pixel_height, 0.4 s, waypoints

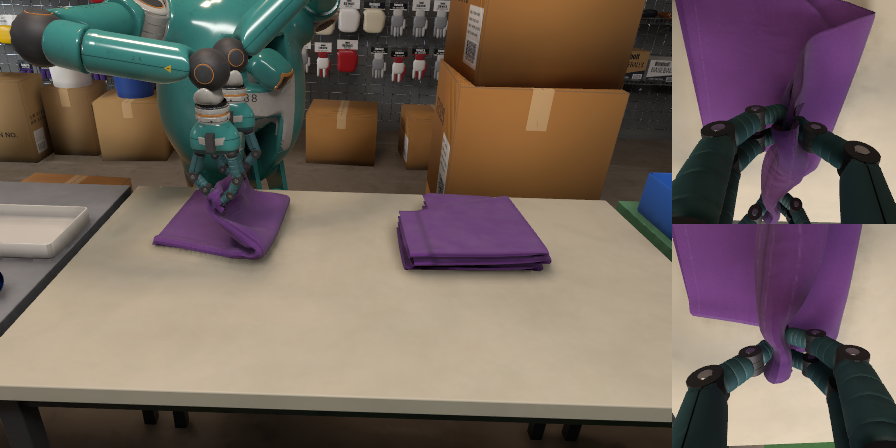R -211 411 914, 1 100 1, 100 -1 -2, 6, tips 0 -15 144, 12 8 146, -12 6 146. L -205 412 1046, 1 99 -10, 100 -1 -2, 2, tips 0 13 143, 12 -5 145, -12 -6 146. Base. Camera 533, 1 46 89, 100 -3 0

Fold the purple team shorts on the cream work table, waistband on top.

R213204101499500500495t500530483i500477488m500475486 L229179100500500500498t500474485i500521488m500523487 B500500500
